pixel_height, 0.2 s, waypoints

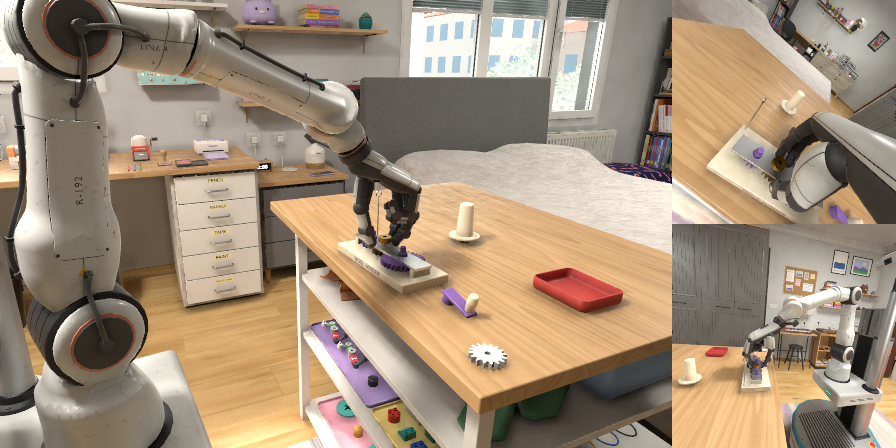R 97 327 900, 0 100 -1, 88 1 47, 35, tips 21 40 176, 34 99 179, 9 93 178, -14 57 94, -30 55 84. Base. Camera 393, 0 32 95, 100 0 0

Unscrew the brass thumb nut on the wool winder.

R377234065500499500496t500500500i500490498m500500500r500500500l500500500 B500500500
